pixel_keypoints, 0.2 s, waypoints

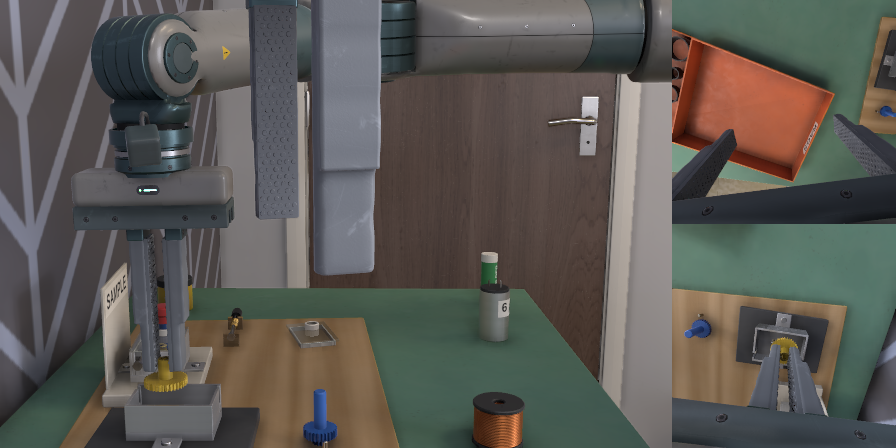R -153 116 718, 2 98 18, -100 2 0, 11. L -16 -3 403, 0 98 18, -27 -17 95, 128. Base. Camera 338, 0 -98 -18

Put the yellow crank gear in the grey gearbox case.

R314502499336700499307700499 L465128500439457500510532500 B500500500
